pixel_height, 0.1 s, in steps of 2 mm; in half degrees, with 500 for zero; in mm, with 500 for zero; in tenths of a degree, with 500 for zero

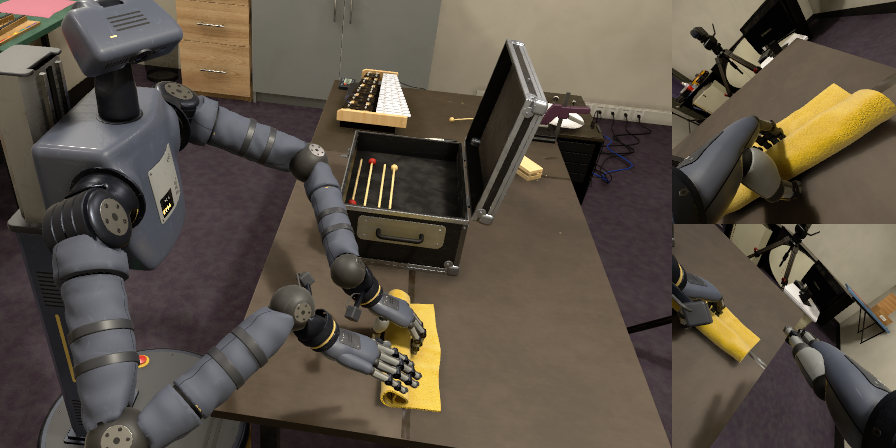R 93 844 736, 8 100 0, 100 -8 4, 29, tips 55 104 74, 27 143 97, 5 153 102, -18 145 97, -40 123 85. L 197 975 953, 10 100 -2, -99 10 11, 64, tips 15 -7 124, 21 -86 125, 4 -87 125, -12 -87 122, -26 -84 111. Base. Camera 1608, 4 57 82, 100 -6 0

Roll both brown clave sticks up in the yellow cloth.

R356379382500500500501t500499500i500500500m500500500r500500500l500500500 L377343316501500501499t500500500i500501500m500501500r500500500l499495498
